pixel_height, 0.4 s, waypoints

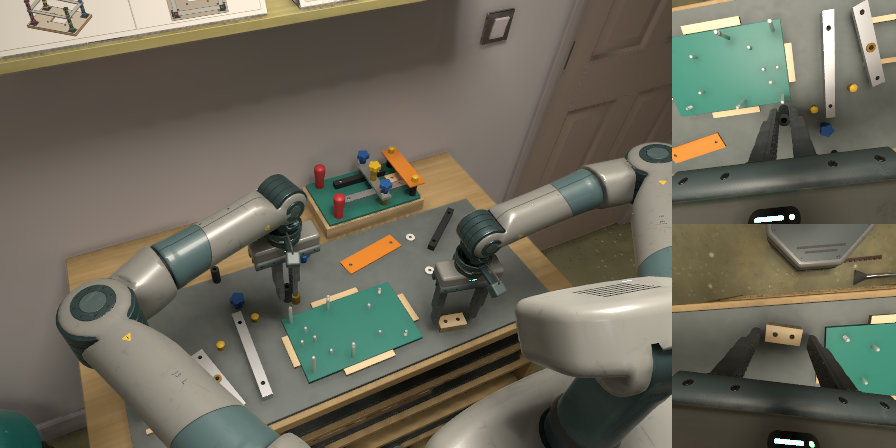R 286 957 653, 0 100 0, -98 0 -21, 76. L -76 883 655, 0 100 0, -91 0 -41, 17. Base. Camera 1014, 2 72 69, 100 -3 0

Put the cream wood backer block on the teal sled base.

R451319033 L289299108500500500494 B500500500
